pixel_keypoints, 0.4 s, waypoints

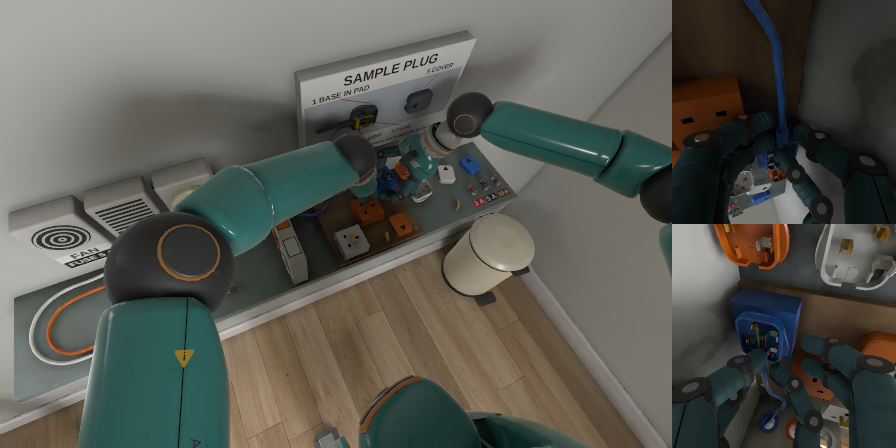R 104 -89 719, -49 38 78, 46 88 -14, 30, tips 0 -24 145, 12 23 147, -12 23 146. L 59 -94 715, 15 1 99, -35 -93 6, 15, tips 0 17 145, 12 -15 146, -12 -15 147. Base. Camera 633, 5 -48 -88

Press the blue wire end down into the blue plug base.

R582401519540429518553461515t500499502i500500500m500500501 L521421503522422503528448503t500500501i500494502m500499500 B500500500
